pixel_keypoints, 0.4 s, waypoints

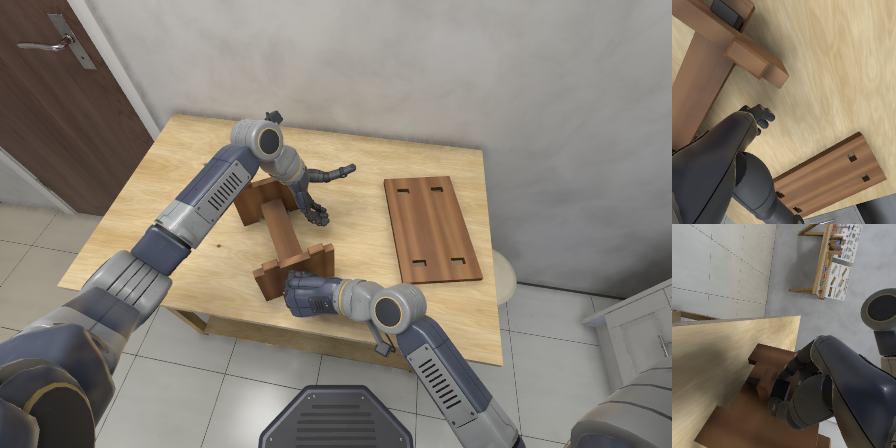R -71 115 655, -31 -30 90, -92 35 -20, 12, tips 15 28 124, 15 66 126, 7 44 67, -10 41 60, -22 40 54. L 10 -69 722, 91 11 39, 39 -54 -75, 96, tips 14 34 109, 21 -126 110, 4 -123 112, -13 -120 111, -30 -108 98. Base. Head 0 57. Camera 689, 0 -54 -84

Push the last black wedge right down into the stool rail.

R479633500470580500457587501t500501500i500498500m500500500r500500500l500500500 L456439491520425490499474492t501502498i501496497m500493496r500489493l500484486
